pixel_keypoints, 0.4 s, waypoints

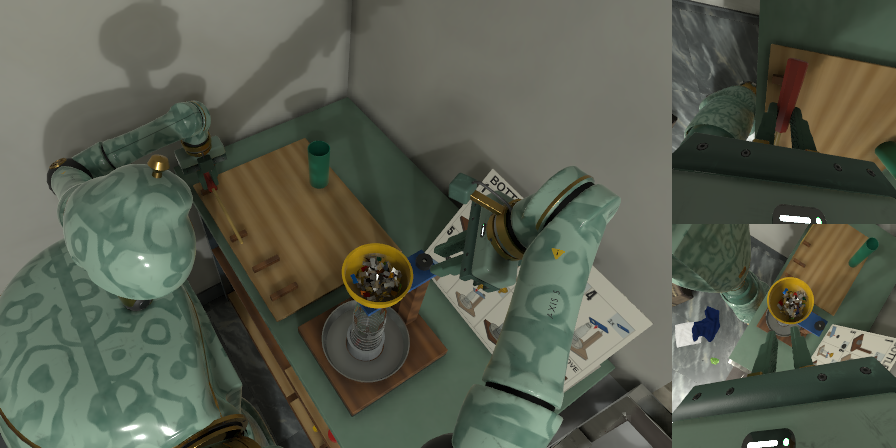R 148 50 681, -44 30 84, 26 -86 44, 20. L -328 -109 1276, 1 61 79, 87 -39 29, 19. Base. Camera 1845, 2 -59 -80

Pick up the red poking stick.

R669516500 L369358434391418424383420434 B500500500
